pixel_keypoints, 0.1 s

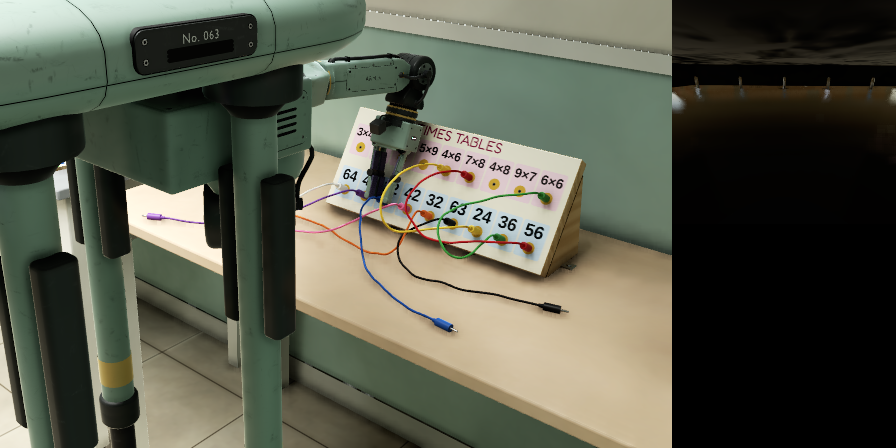R 91 -64 1540, -24 96 15, 77 28 -57, 22. Base. Camera 636, 3 -92 -40

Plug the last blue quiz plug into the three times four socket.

R559365500535447501553456499
